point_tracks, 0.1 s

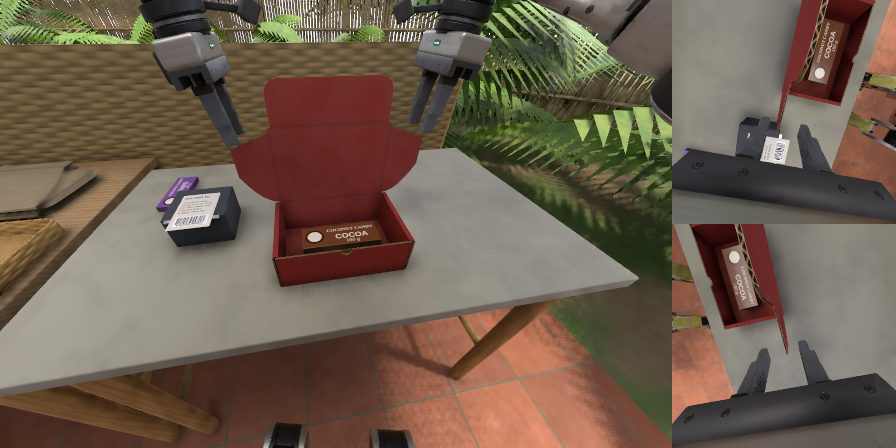R 154 -186 404, -17 75 63, -17 -66 74, 40. L -166 -148 360, 17 73 67, 17 64 -75, 40. Base. Head 3 41. Camera 1134, 0 -75 -66
0: (454.4, 33.8, 0.328)
1: (428.4, 125.3, 0.382)
2: (413.3, 114.6, 0.426)
10: (186.0, 35.5, 0.281)
11: (228.3, 137.9, 0.338)
12: (234.9, 125.3, 0.383)
base: (0.000, 0.000, 0.000)
head: (0.049, 0.720)

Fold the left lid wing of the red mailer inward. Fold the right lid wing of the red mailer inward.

0: (454.7, 34.0, 0.328)
1: (428.6, 125.4, 0.381)
2: (413.5, 114.8, 0.426)
10: (187.1, 35.4, 0.281)
11: (229.7, 137.4, 0.340)
12: (235.7, 124.6, 0.384)
